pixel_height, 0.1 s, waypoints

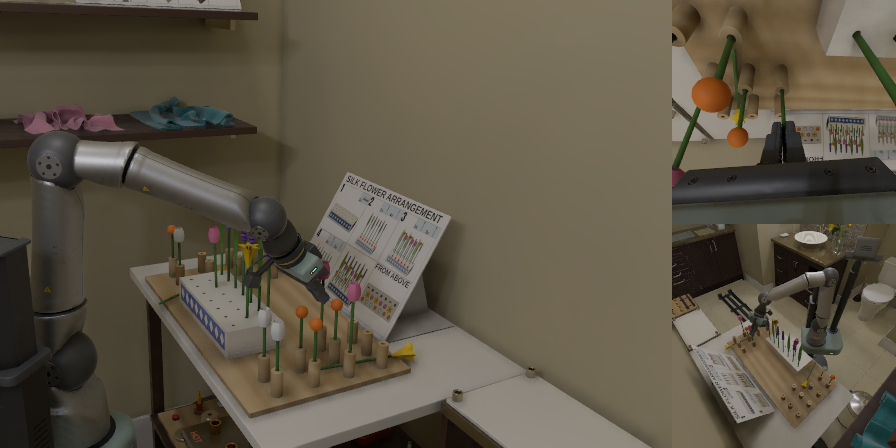R -6 538 1197, 46 81 37, -62 0 78, 3. Camera 670, 1 31 95, 100 -4 0

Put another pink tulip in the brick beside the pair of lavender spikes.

R320284155500500500497
